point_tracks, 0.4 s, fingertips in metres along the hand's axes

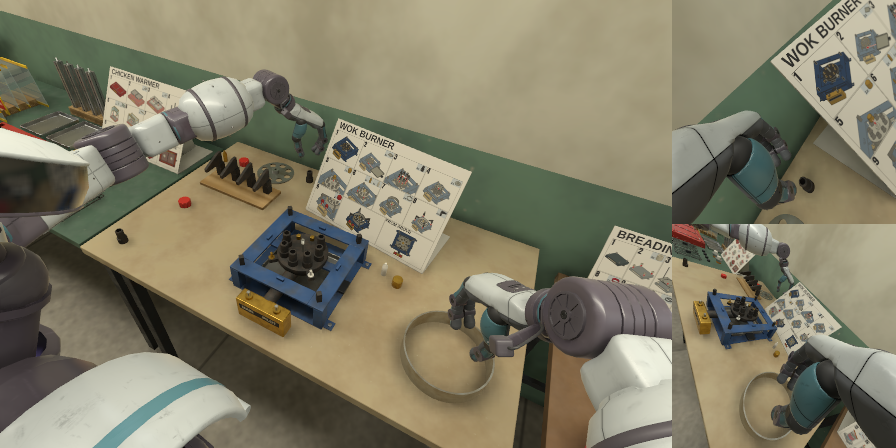R 223 185 603, -6 74 67, -14 -67 73, 36, tips 21 30 153, 33 87 155, 9 86 154. L -90 -245 1211, -7 74 67, -85 31 -43, 34, tips 21 -31 153, 33 -85 154, 9 -85 155. Base. Camera 768, 6 -73 -68
0: (495.7, 289.8, 0.523)
1: (476.8, 350.1, 0.583)
2: (463.0, 319.7, 0.624)
3 thumb: (0.021, 0.030, 0.153)
4 index: (0.033, 0.087, 0.155)
5 middle: (0.009, 0.086, 0.154)
10: (308.6, 115.4, 1.131)
11: (300.7, 151.1, 1.199)
12: (315.0, 147.5, 1.223)
13 thumb: (0.021, -0.031, 0.153)
14 index: (0.033, -0.085, 0.154)
15 middle: (0.009, -0.085, 0.155)
base: (0.000, 0.000, 0.000)

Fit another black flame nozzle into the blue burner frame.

0: (495.9, 289.8, 0.522)
1: (476.9, 350.2, 0.582)
2: (463.1, 319.6, 0.623)
3 thumb: (0.021, 0.029, 0.153)
10: (308.3, 131.2, 1.165)
11: (300.8, 165.0, 1.234)
12: (314.6, 161.0, 1.258)
13 thumb: (0.022, -0.030, 0.153)
15 middle: (0.009, -0.086, 0.154)
